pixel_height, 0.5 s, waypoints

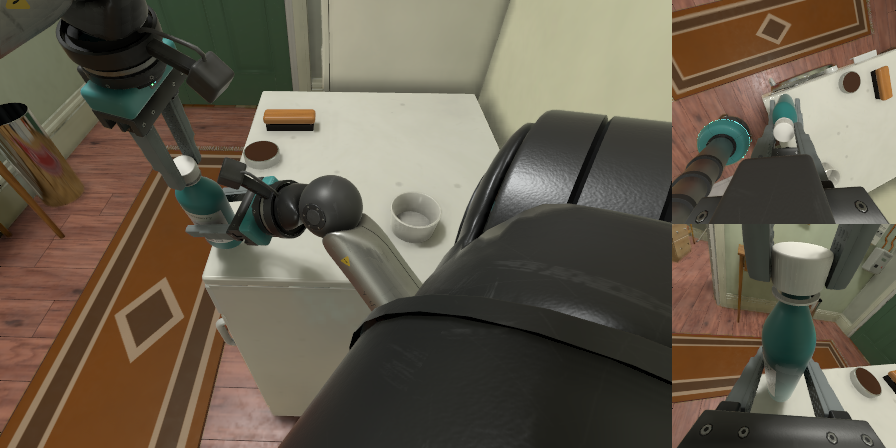R -191 380 357, -81 44 37, 30 -24 93, 47. L -177 265 323, -5 97 23, 27 -21 94, 29. Camera 483, 0 75 66, 100 0 0

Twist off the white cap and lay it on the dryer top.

R204213102498499499490 L182165218508384471471
